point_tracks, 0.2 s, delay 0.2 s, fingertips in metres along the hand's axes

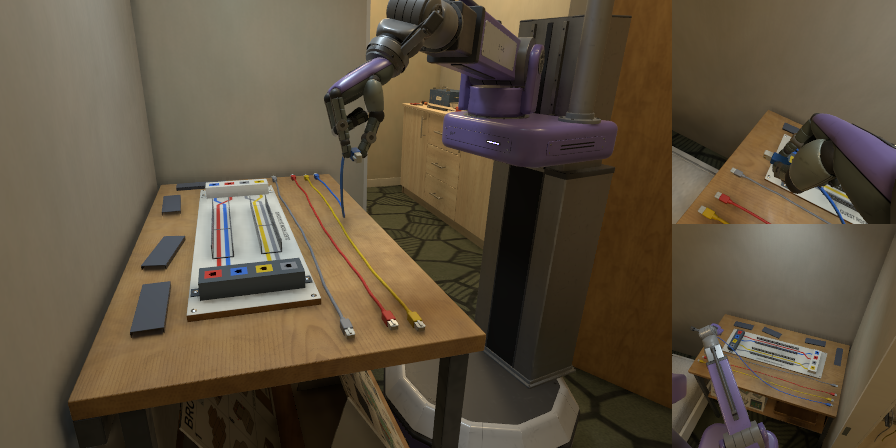R 31 -108 639, 9 100 2, -97 9 -23, 0, tips 16 42 121, 16 64 123, 7 33 71, -8 29 64, -17 31 56. Base. Camera 349, 0 -94 -35
0: (349.2, 62.9, 0.637)
1: (363.4, 147.0, 0.641)
2: (350.0, 147.8, 0.637)
3 thumb: (0.016, 0.042, 0.121)
4 index: (0.016, 0.064, 0.123)
5 middle: (0.007, 0.033, 0.071)
6 ring: (-0.008, 0.029, 0.064)
7 little: (-0.017, 0.031, 0.056)
base: (0.000, 0.000, 0.000)

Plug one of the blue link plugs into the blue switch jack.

0: (347.5, 62.3, 0.639)
1: (361.6, 146.1, 0.644)
2: (348.2, 146.8, 0.639)
3 thumb: (0.019, 0.067, 0.109)
4 index: (0.020, 0.037, 0.114)
5 middle: (0.007, 0.032, 0.070)
6 ring: (-0.008, 0.029, 0.063)
7 little: (-0.016, 0.031, 0.057)
base: (0.000, 0.002, 0.000)
